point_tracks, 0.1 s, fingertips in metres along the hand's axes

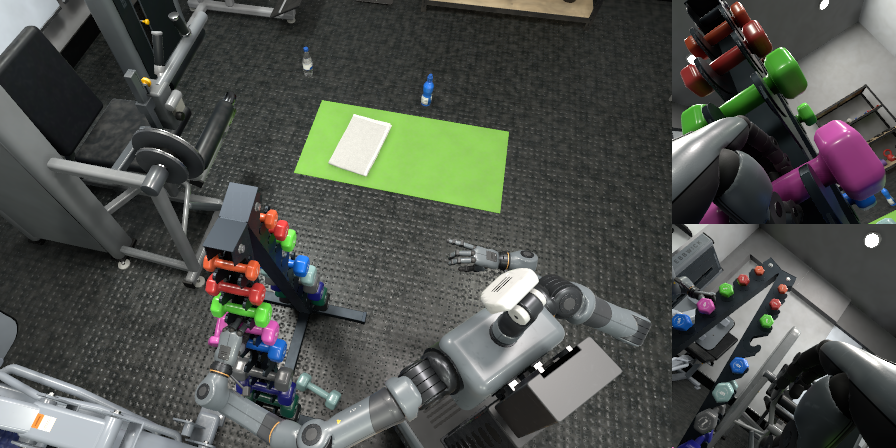R 418 140 1618, -74 23 63, -65 -47 -60, 52, tips 17 12 123, 27 81 125, 6 81 124, -22 144 97. L -267 311 1429, 31 -38 87, -5 91 41, 22, tips 14 -22 124, 25 -60 124, 6 -61 123, -14 -43 56. Base. Camera 2234, -4 -51 -86
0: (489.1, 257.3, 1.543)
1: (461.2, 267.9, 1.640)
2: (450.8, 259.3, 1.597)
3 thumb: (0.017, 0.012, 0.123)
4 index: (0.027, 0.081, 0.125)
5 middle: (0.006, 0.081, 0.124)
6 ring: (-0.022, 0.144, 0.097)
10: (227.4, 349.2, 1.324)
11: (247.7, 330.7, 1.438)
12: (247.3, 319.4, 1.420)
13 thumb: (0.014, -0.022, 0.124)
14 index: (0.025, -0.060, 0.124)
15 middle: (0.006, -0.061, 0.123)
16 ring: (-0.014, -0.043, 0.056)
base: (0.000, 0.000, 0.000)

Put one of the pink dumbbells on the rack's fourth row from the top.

0: (489.5, 257.3, 1.542)
1: (461.6, 267.9, 1.639)
2: (451.2, 259.3, 1.596)
5 middle: (0.006, 0.080, 0.124)
10: (227.9, 349.4, 1.322)
11: (248.0, 328.8, 1.432)
12: (247.8, 321.5, 1.421)
13 thumb: (0.017, -0.047, 0.118)
14 index: (0.025, -0.053, 0.122)
15 middle: (0.006, -0.054, 0.121)
16 ring: (-0.013, -0.043, 0.056)
